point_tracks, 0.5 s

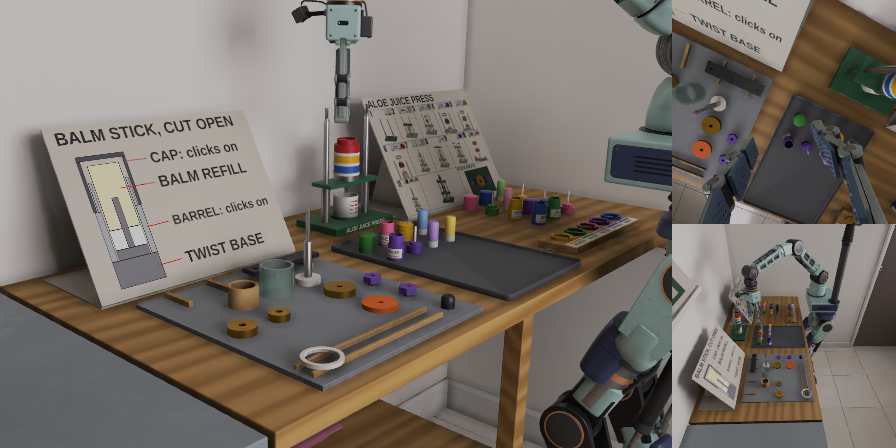R 11 -210 1391, -2 97 26, 3 -26 97, 70. Base. Camera 441, 1 -97 -26
0: (342.4, 40.5, 1.360)
1: (340.5, 110.9, 1.347)
2: (341.8, 105.4, 1.434)
base: (0.000, 0.000, 0.000)

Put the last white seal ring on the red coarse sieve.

0: (338.1, 59.2, 1.253)
1: (336.0, 135.8, 1.240)
2: (337.6, 128.5, 1.327)
